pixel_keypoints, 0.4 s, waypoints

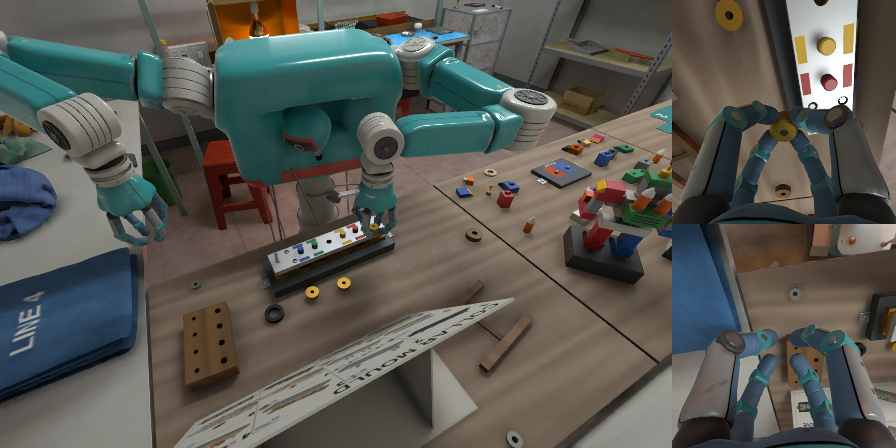R -345 17 575, 4 73 68, 90 28 -34, 20, tips 0 -17 123, 17 0 123, 0 17 123, -17 0 123. L 83 8 677, 3 73 69, -86 -33 39, 18, tips 0 16 122, 16 0 122, 0 -16 122, -16 0 122. Base. Camera 576, -3 -73 -68

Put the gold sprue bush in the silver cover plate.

R281433499307507502324518498i500500500m500500500r500500500 L493436506492499501500505510t500485491i478500487m500522487r522500487 B500500501
